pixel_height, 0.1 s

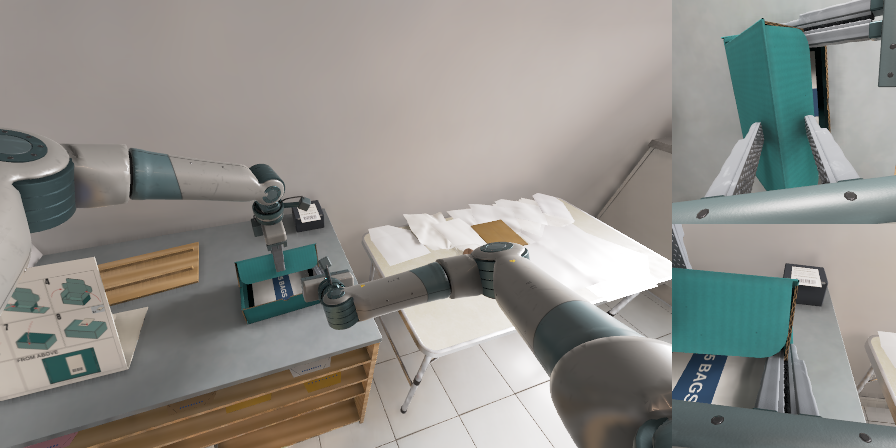R -60 610 554, -27 43 86, 96 4 28, 2. L -164 543 521, -5 99 12, 35 13 -93, 51. Base. Camera 718, 0 63 78, 100 0 0

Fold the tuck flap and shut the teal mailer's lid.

R315265110499499501498 L277259170499500500499 B500500500
